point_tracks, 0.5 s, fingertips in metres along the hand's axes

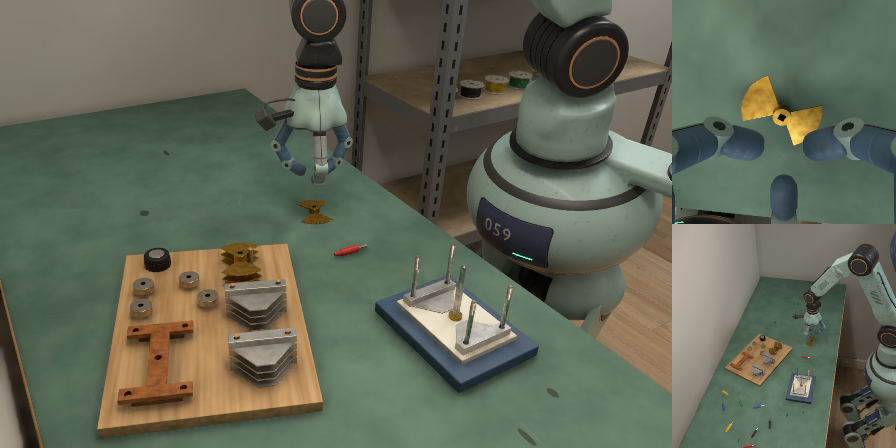R -34 -73 962, -3 86 52, -18 -51 84, 29, tips 0 -23 133, 19 11 132, -19 11 132. Base. Camera 497, 3 -86 -52
0: (314.5, 101.9, 0.900)
1: (315.7, 183.2, 0.942)
2: (310.9, 169.1, 0.983)
3 thumb: (0.000, -0.023, 0.133)
4 index: (0.019, 0.011, 0.132)
5 middle: (-0.019, 0.011, 0.132)
base: (0.000, 0.000, 0.000)

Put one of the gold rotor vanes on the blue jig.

0: (315.6, 113.8, 0.910)
1: (316.6, 194.0, 0.951)
2: (311.7, 179.7, 0.992)
3 thumb: (0.000, -0.022, 0.133)
4 index: (0.020, 0.011, 0.132)
